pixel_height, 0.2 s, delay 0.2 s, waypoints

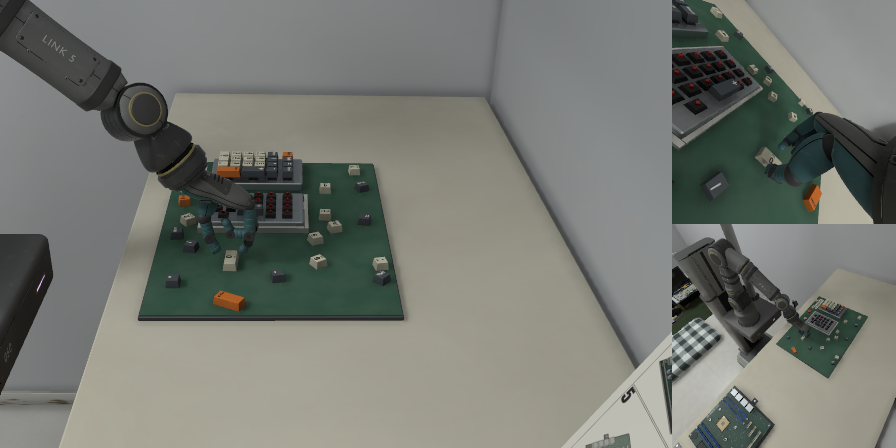R -120 572 975, 0 100 0, 100 0 2, 13, tips 13 21 104, 13 57 105, 6 37 62. Base. Camera 607, 1 48 88, 100 -3 0

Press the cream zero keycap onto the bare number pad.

R230246034499500500499t500500500i500500500m500499499 B500500500
